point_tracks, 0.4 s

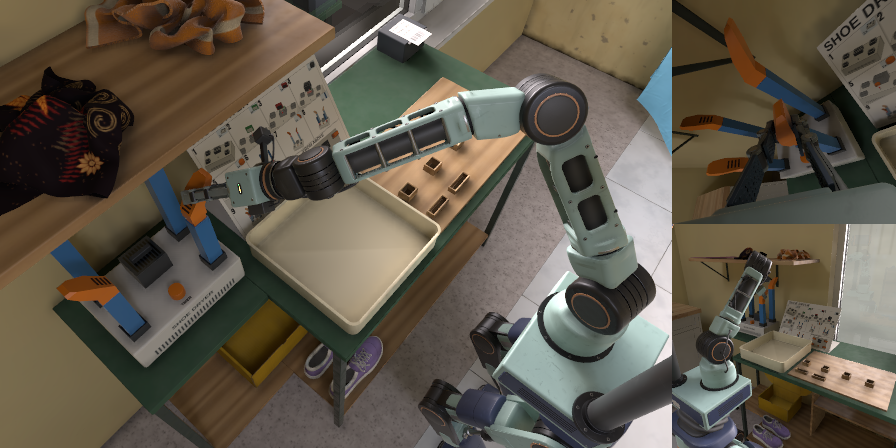R -258 -55 953, -83 9 56, 53 -23 82, 27. Base. Camera 1095, 0 -54 -84
0: (244.3, 185.3, 0.886)
1: (188.5, 195.9, 0.934)
2: (207.2, 191.4, 0.972)
base: (0.000, 0.000, 0.000)

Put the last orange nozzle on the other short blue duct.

0: (245.7, 193.2, 0.908)
1: (193.9, 203.4, 0.962)
2: (208.1, 199.7, 0.991)
